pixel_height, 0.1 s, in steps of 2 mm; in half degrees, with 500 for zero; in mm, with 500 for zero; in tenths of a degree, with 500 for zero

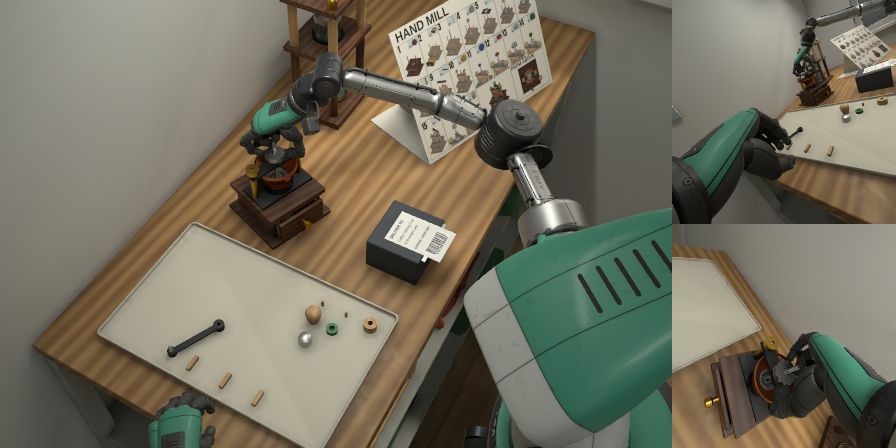R -123 997 968, 1 100 0, -100 1 10, 26, tips 16 18 107, 16 76 108, 7 44 75, -10 41 66, -22 39 60. L -201 1036 453, 13 83 54, 20 51 -84, 16, tips 15 -32 124, 21 -62 125, 4 -62 125, -13 -63 122, -28 -65 109. Base. Camera 2004, -1 78 63, 100 1 0

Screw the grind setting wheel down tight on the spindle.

R274155504500500501500t500499500i500500500m499500499r500500500l500500500 L207420484500500500501t500500500i500500500m500499500r500499500l500501500 B500500500
